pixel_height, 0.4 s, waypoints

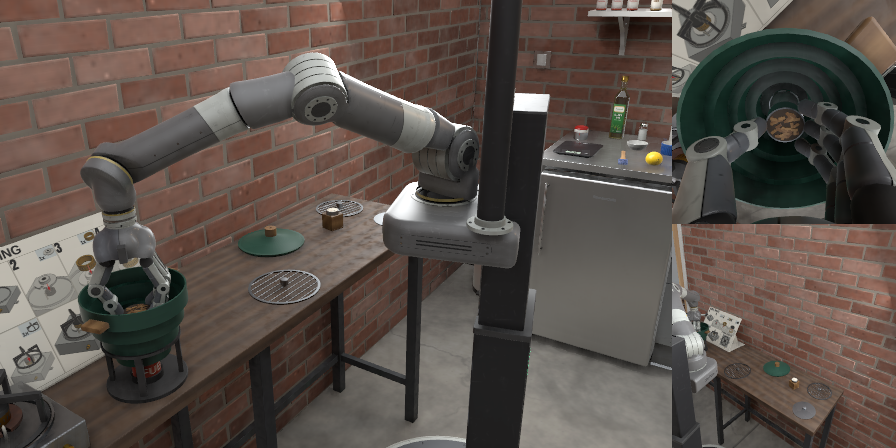R -413 588 1049, 1 100 0, 96 -1 26, 50, tips 0 -36 176, 30 27 177, 0 38 179, -30 28 177. Camera 762, -1 37 93, 100 2 0

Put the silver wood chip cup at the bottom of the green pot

R138325126500500500485t500508498i500500500m500487498r500501500
